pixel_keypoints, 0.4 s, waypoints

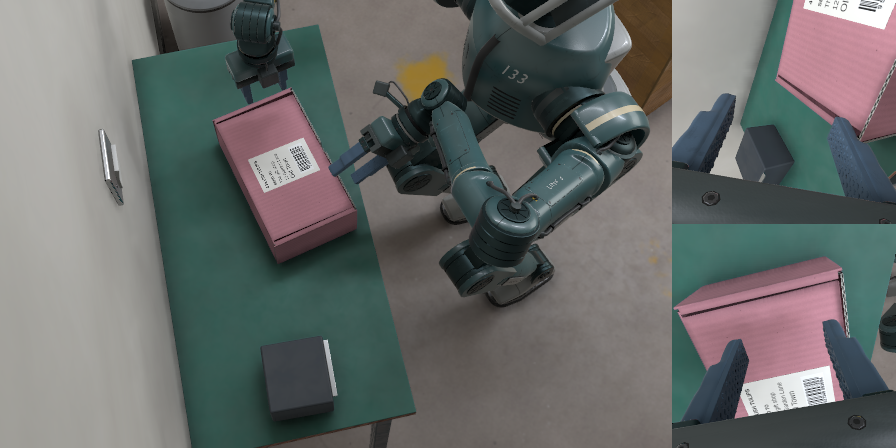R -130 -248 1719, 2 39 92, 90 -40 15, 57. L 21 -90 1629, -76 54 36, 49 12 86, 70. Base. Camera 1648, -2 -39 -92

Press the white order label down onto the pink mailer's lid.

R415225501397295500446264502 L565362500523428500498415500
